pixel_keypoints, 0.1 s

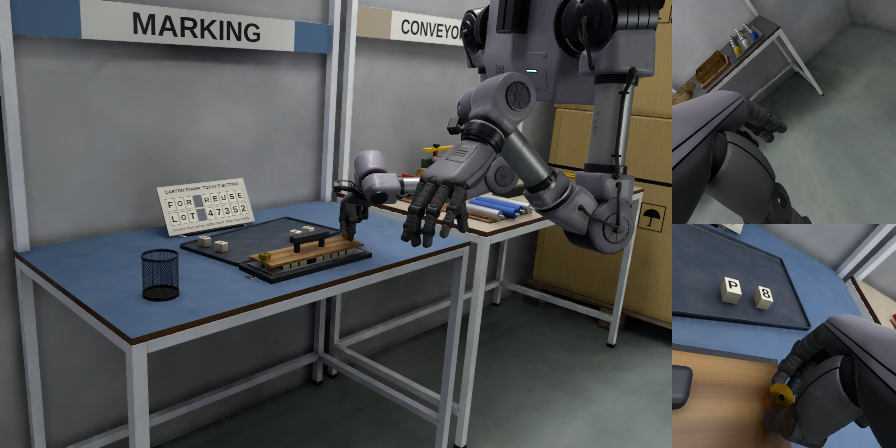R 33 27 1636, -6 97 25, -24 -26 94, 21, tips 15 29 124, 22 64 125, 5 64 125, -12 42 56, -28 40 51. L 154 9 926, -6 97 25, 76 -12 63, 96, tips 15 12 123, 26 -105 124, 5 -106 125, -16 -106 122, -40 -102 103. Base. Camera 501, 5 -96 -26

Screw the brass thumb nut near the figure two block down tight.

R514448499510515503512511496t500500501i500500501m500499500r500500500l500500500 L609390500625501500575516500t500500500m500500500 B500500500
